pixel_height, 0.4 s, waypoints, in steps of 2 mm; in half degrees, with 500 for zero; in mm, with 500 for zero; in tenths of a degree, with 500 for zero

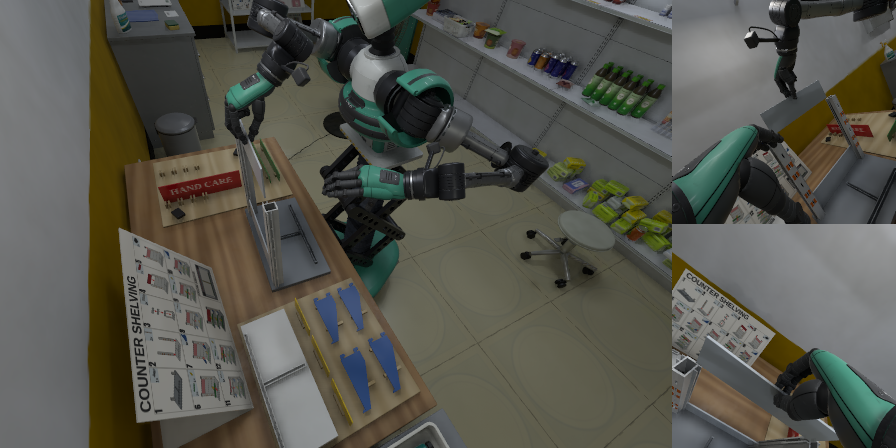R -166 418 616, -7 100 -3, -91 -8 -42, 0, tips 15 40 125, 23 54 125, 7 54 126, -10 43 56, -22 42 50. L 75 485 516, -49 85 21, 86 51 -5, 96, tips 15 12 123, 21 -106 124, 4 -106 125, -13 -107 122, -28 -104 102. Base. Camera 1582, 7 75 66, 100 -9 0

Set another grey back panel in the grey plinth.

R247139577t503520492i498490496m499492496r500500500l501499500 L349194549 B500500500
